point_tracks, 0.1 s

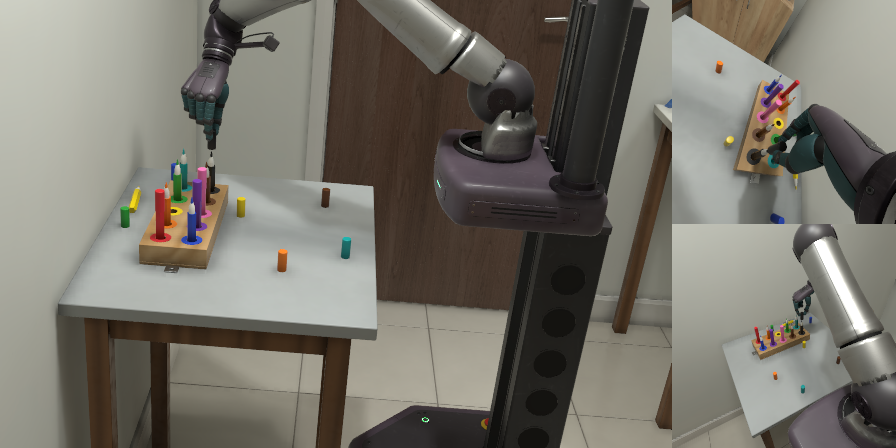R -245 -181 1762, -7 90 43, -28 40 -87, 5, tips 15 32 125, 16 59 126, 6 45 63, -10 43 56, -22 41 51. Base. Camera 790, 8 -90 -44
0: (211.3, 71.3, 1.710)
1: (212.9, 128.8, 1.773)
2: (207.8, 132.7, 1.751)
3: (0.015, 0.032, 0.125)
4: (0.016, 0.059, 0.126)
5: (0.006, 0.045, 0.063)
6: (-0.010, 0.043, 0.056)
7: (-0.022, 0.041, 0.051)
base: (0.000, 0.000, 0.000)

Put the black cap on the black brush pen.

0: (211.1, 81.3, 1.719)
1: (212.1, 138.9, 1.778)
2: (208.0, 141.9, 1.760)
3: (0.017, 0.042, 0.122)
4: (0.017, 0.049, 0.123)
6: (-0.010, 0.044, 0.056)
7: (-0.021, 0.041, 0.051)
